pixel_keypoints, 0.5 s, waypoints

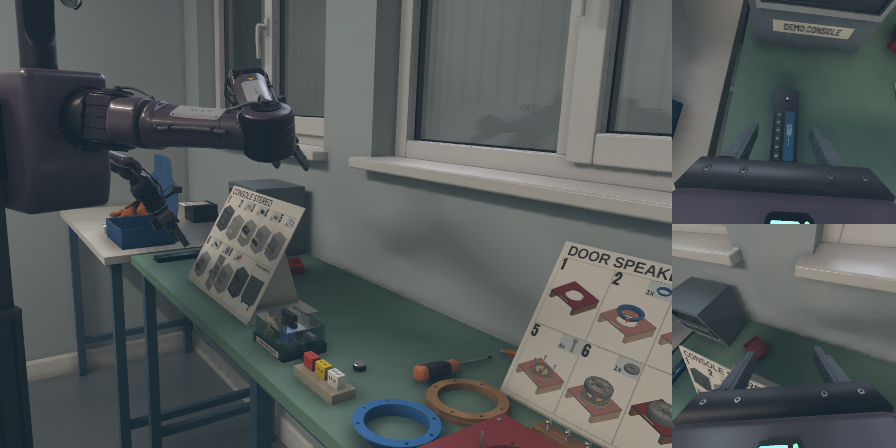R -115 -153 1445, 39 48 79, 86 12 -50, 80. L -507 53 1852, 42 78 46, 56 18 -81, 72. Base. Camera 498, 2 -98 -20

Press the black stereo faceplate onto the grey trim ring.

R432367500439407499469411501 L326480500351527501340519501 B500500500
